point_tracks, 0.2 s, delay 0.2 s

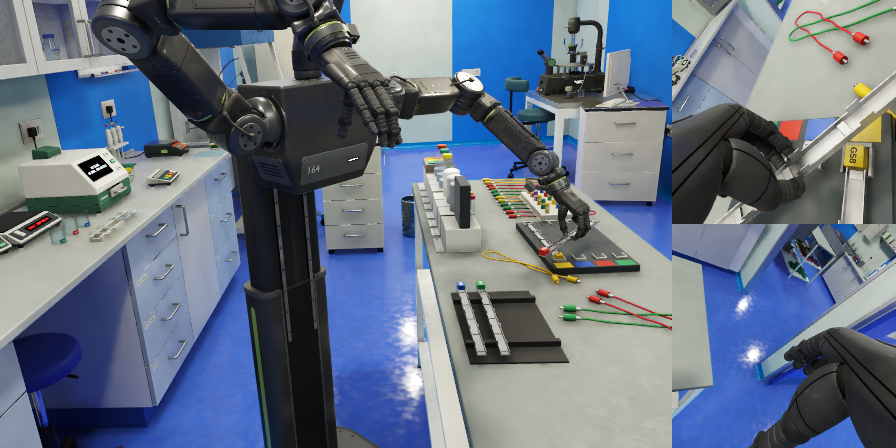R 42 -121 762, 6 95 32, 67 20 -72, 81, tips 13 -10 103, 18 89 104, 3 90 105, -11 90 102, -24 88 86. L 615 27 1475, 6 94 33, -66 -21 73, 14, tips 13 -26 104, 20 -53 105, 5 -52 105, -8 -36 47, -18 -35 43. Base. Camera 614, -6 -95 -32
0: (362.1, 40.2, 0.724)
1: (341.2, 130.5, 0.798)
2: (394.0, 136.8, 0.726)
3: (0.013, -0.010, 0.103)
4: (0.018, 0.089, 0.104)
5: (0.003, 0.090, 0.105)
6: (-0.011, 0.090, 0.102)
7: (-0.024, 0.088, 0.086)
10: (574.0, 189.3, 1.436)
11: (564.3, 232.1, 1.488)
12: (576.8, 235.0, 1.463)
13: (0.013, -0.026, 0.104)
14: (0.020, -0.053, 0.105)
15: (0.005, -0.052, 0.105)
16: (-0.008, -0.036, 0.047)
17: (-0.018, -0.035, 0.043)
base: (0.000, 0.000, 0.000)

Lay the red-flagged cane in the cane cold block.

0: (361.8, 40.2, 0.724)
1: (341.0, 130.5, 0.798)
2: (393.8, 136.7, 0.726)
10: (578.5, 183.1, 1.487)
11: (571.0, 226.0, 1.529)
12: (579.2, 226.7, 1.519)
13: (0.014, -0.036, 0.101)
14: (0.019, -0.049, 0.104)
15: (0.005, -0.048, 0.103)
